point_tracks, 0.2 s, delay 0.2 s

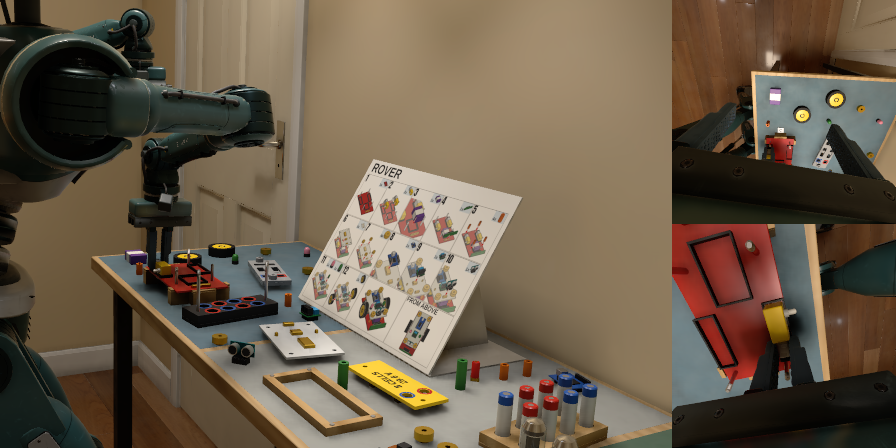R -343 72 1650, -9 98 20, -86 3 -51, 14. L -424 -216 1836, -4 98 20, 94 -3 34, 110. Base. Camera 471, 5 -98 -20
0: (159.9, 199.4, 1.626)
1: (165.6, 260.1, 1.658)
2: (148.6, 261.0, 1.641)
10: (137.0, 65.5, 1.812)
11: (167.8, 122.6, 1.858)
12: (106.1, 122.0, 1.814)
base: (0.000, 0.000, 0.000)

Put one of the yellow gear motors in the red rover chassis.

0: (162.2, 200.4, 1.628)
1: (164.1, 261.0, 1.658)
2: (154.1, 261.5, 1.648)
10: (137.3, 65.6, 1.813)
11: (168.0, 122.7, 1.859)
12: (106.3, 122.0, 1.815)
